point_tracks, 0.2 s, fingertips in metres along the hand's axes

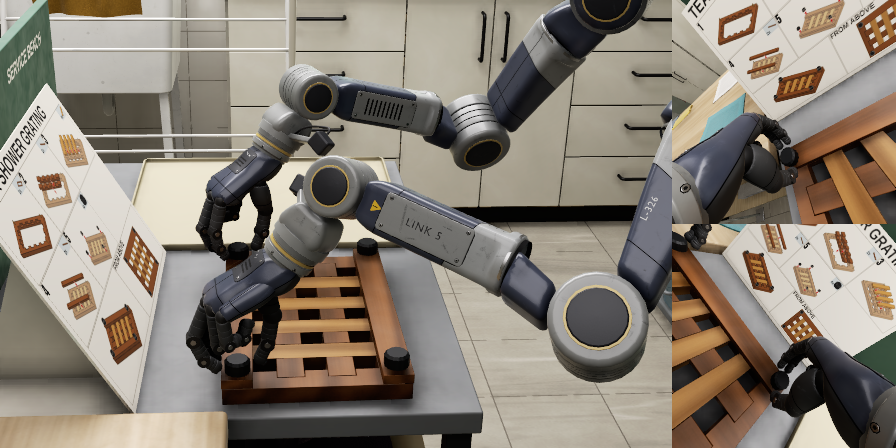R -137 30 1438, -2 91 42, -89 17 -41, 36, tips 15 22 124, 24 72 125, 7 72 125, -10 40 65, -21 39 59. L -112 150 1162, -2 91 41, 99 -5 16, 36, tips 15 -22 124, 24 -72 126, 6 -73 126, -10 -40 65, -21 -38 58. Base. Camera 1545, 2 -91 -41
0: (236.3, 165.1, 1.388)
1: (256.5, 240.9, 1.450)
2: (219.7, 248.0, 1.427)
3 thumb: (0.015, 0.022, 0.124)
4 index: (0.024, 0.072, 0.125)
5 middle: (0.007, 0.072, 0.125)
6 ring: (-0.010, 0.040, 0.065)
7 little: (-0.021, 0.039, 0.059)
10: (234.7, 260.2, 1.113)
11: (261.3, 352.7, 1.167)
12: (212.3, 356.2, 1.158)
13 thumb: (0.015, -0.022, 0.124)
14 index: (0.024, -0.072, 0.126)
15 middle: (0.006, -0.073, 0.126)
16 ring: (-0.010, -0.040, 0.065)
17 little: (-0.021, -0.038, 0.058)
base: (0.000, 0.000, 0.000)

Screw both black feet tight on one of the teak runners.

0: (235.4, 164.7, 1.390)
1: (251.0, 237.6, 1.460)
2: (223.8, 250.7, 1.419)
3 thumb: (0.014, 0.022, 0.124)
6 ring: (-0.010, 0.040, 0.066)
10: (233.2, 261.0, 1.114)
11: (257.0, 348.4, 1.177)
12: (214.7, 362.9, 1.147)
13 thumb: (0.015, -0.021, 0.124)
14 index: (0.024, -0.071, 0.125)
15 middle: (0.006, -0.072, 0.125)
16 ring: (-0.010, -0.040, 0.066)
17 little: (-0.021, -0.039, 0.059)
